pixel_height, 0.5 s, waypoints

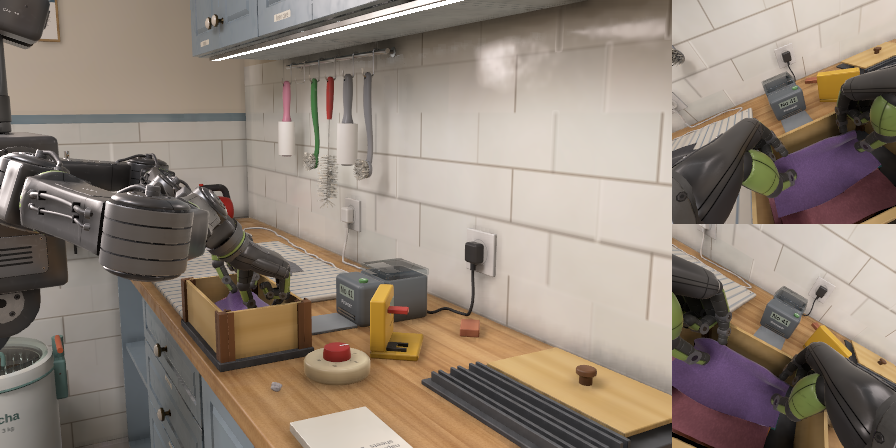R -125 332 1097, -1 98 21, 90 -8 44, 12, tips 15 28 124, 15 65 126, 6 44 74, -10 40 66, -21 39 59. L -179 321 1203, 24 93 -26, -89 12 -43, 11, tips 15 -29 124, 15 -65 125, 6 -44 74, -10 -40 66, -22 -39 59. Base. Camera 406, 0 17 99, 100 1 0

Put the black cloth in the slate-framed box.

R264262148501500506501t500500500i499500500m500500500r500500500l500500500 L243247152501500508501t500500500i500500500m500500500r500500500l501500499 B500500500
